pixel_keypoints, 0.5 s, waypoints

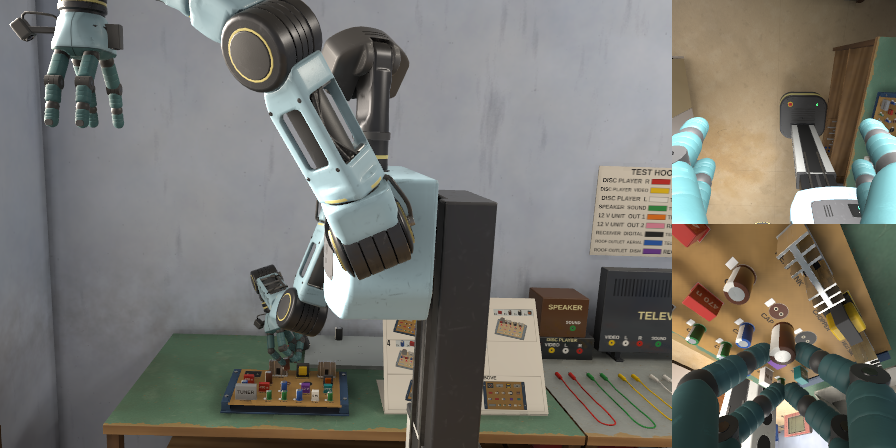R -119 356 1472, 32 94 -11, 59 -12 80, 14, tips 18 -15 131, 19 14 131, -19 6 131, -19 -6 131. L -338 -144 754, -3 99 17, -4 -17 99, 112, tips 19 66 131, 19 -66 131, -19 -66 131, -19 66 131. Base. Camera 702, 3 -99 -17

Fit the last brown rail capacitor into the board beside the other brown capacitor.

R440637502450704503456701494t500505498i500492497m500491496r500509496 L249203501 B500500500
